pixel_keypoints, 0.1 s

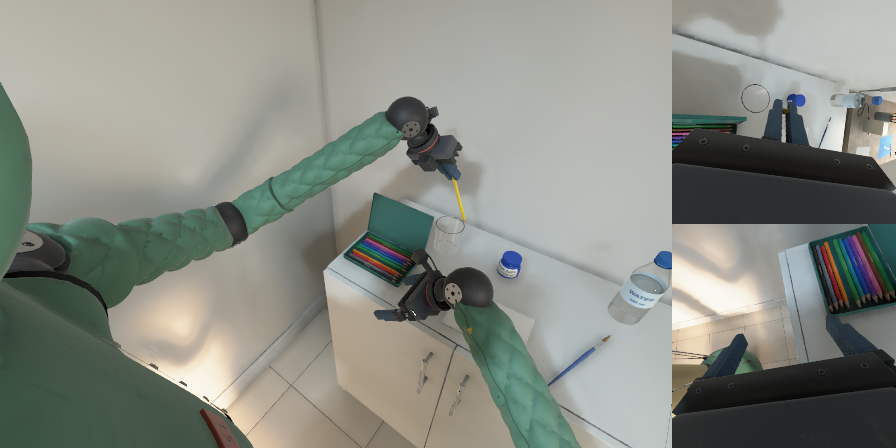R 137 172 830, -52 23 82, 64 -54 55, 110. L 284 -121 862, 66 47 59, 61 12 -78, 7. Camera 764, -6 -75 -66

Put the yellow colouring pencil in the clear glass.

R595603500 L593388489617428510610427502
